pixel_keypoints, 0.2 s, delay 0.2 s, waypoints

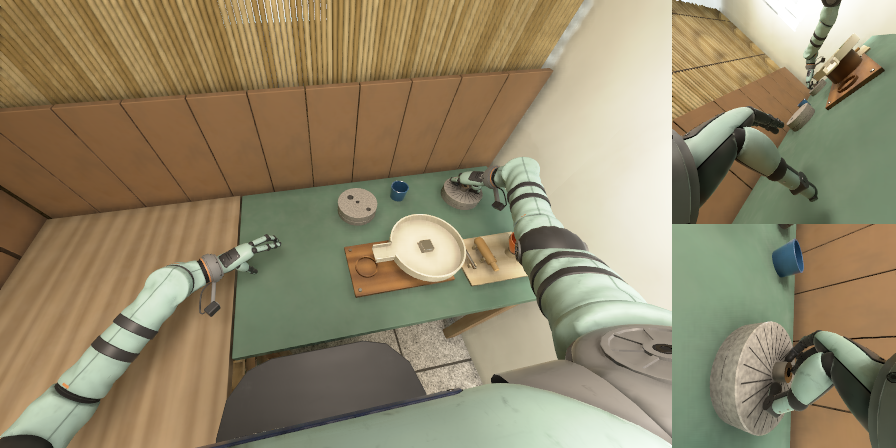R 433 -122 809, 26 21 94, -82 -46 33, 21, tips 14 16 91, 14 63 92, 5 36 62. L -182 86 615, 43 18 88, -63 76 15, 81, tips 13 10 103, 18 -89 104, 3 -89 105. Base. Camera 612, 1 -59 -81

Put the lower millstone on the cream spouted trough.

R635424500630448502620442498t500502500i501493500m500500500 L390543500t500500500 B500501500
